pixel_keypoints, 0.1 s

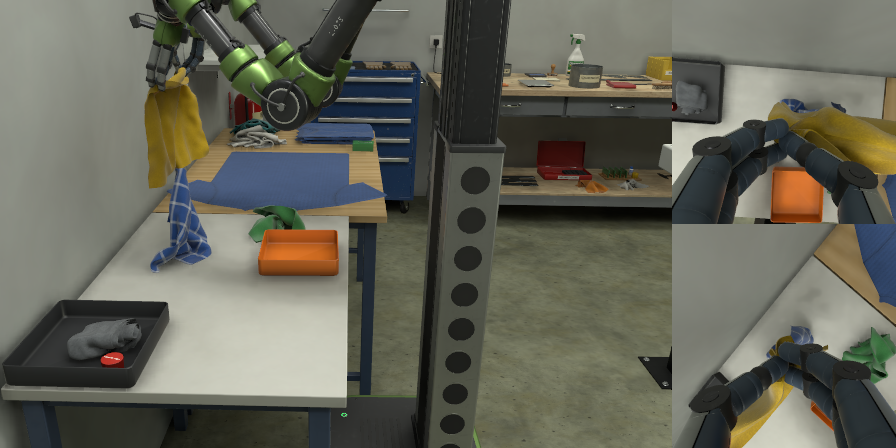R -396 -398 1584, -32 88 35, 68 -5 73, 0, tips 0 -5 145, 12 4 147, -12 5 147. L -397 -317 1380, -31 88 35, 4 -36 93, 0, tips 0 4 144, 12 -5 145, -12 -3 147. Base. Camera 686, 1 -93 -37

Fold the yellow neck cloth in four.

R357196499341264497350267501t500519489i500483492m500483491 L334206499t500482490i500513494m500516492 B500500500
